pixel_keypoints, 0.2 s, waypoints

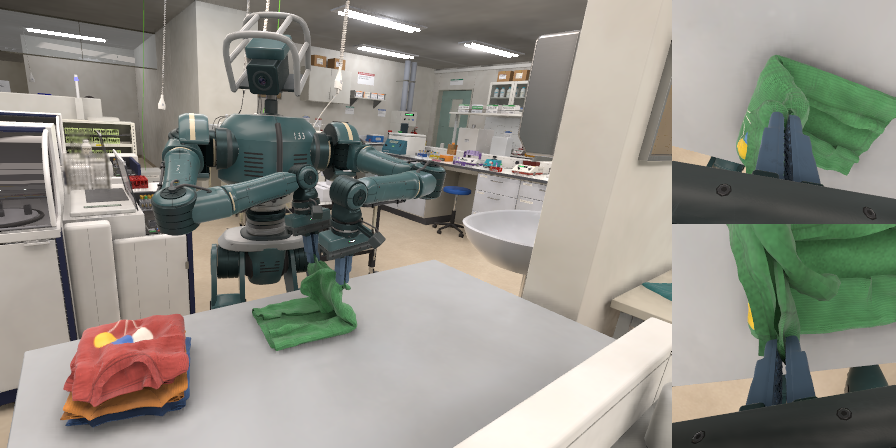R -59 86 967, 11 97 23, -82 22 -53, 6. L 15 123 855, -5 90 44, -83 20 -51, 3. Base. Camera 1292, 6 -96 -27

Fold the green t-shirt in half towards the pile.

R471481501482545503471550499 L509509501502579503508576498 B503488500
